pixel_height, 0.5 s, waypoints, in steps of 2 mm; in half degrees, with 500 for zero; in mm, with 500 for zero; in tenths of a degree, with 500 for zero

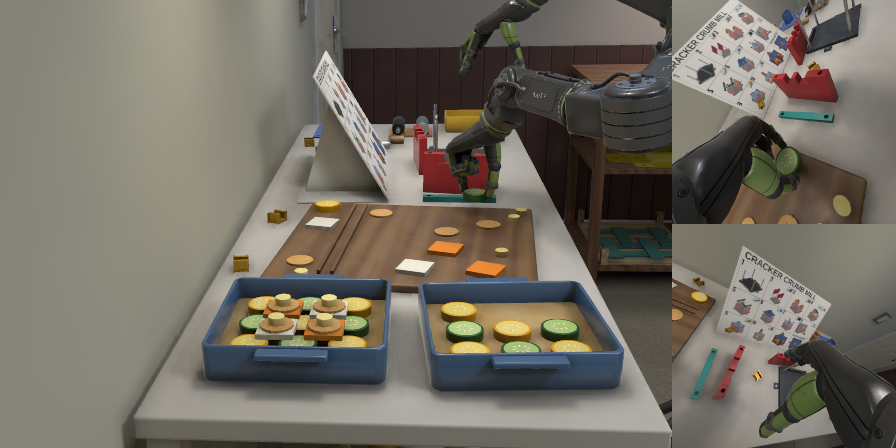R 302 251 1715, 0 100 0, -89 0 47, 96, tips 15 -12 123, 21 106 124, 4 106 125, -13 107 122, -28 104 102. L 242 433 1510, 1 100 0, 62 0 -78, 26, tips 15 -18 124, 15 -75 125, 7 -44 66, -10 -41 59, -21 -40 53. Base. Camera 1367, -1 31 95, 100 2 0

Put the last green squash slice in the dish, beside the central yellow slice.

R492069558500500500500t500500500 L479181483500478500485t500492499i501507499m500499498r499499499l500499498
